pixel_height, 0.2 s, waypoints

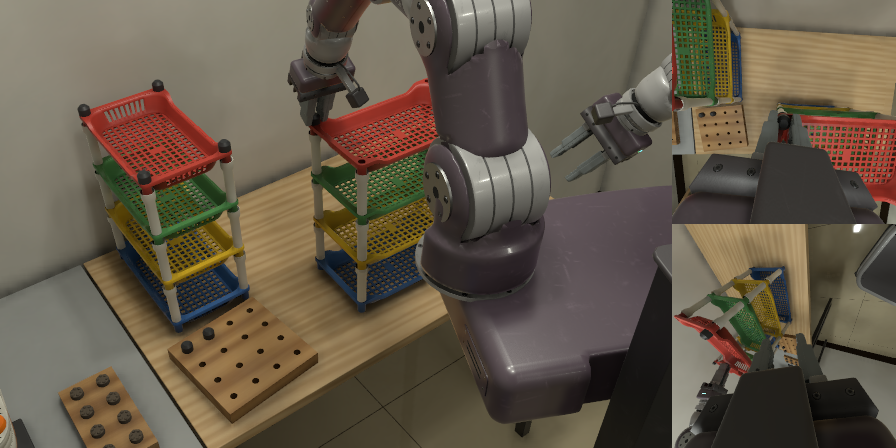R 358 691 971, -55 80 23, 47 53 -71, 35. L -49 665 1090, -16 93 33, 89 -1 45, 19. Base. Camera 1037, -1 64 77, 100 2 0

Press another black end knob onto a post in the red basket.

R567161346500500500500 L315122355498500499481 B500500500
